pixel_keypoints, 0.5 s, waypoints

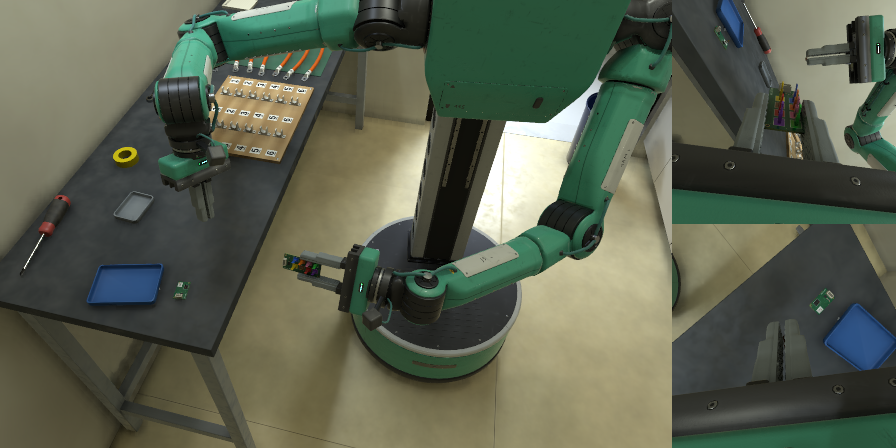R -237 -21 901, 3 84 53, -65 42 -63, 4. L -52 75 882, -95 -23 21, 15 -93 -35, 29. Camera 1679, 0 -65 -76

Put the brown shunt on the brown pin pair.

R406420433417525405400525417 L535587500471554506469569494
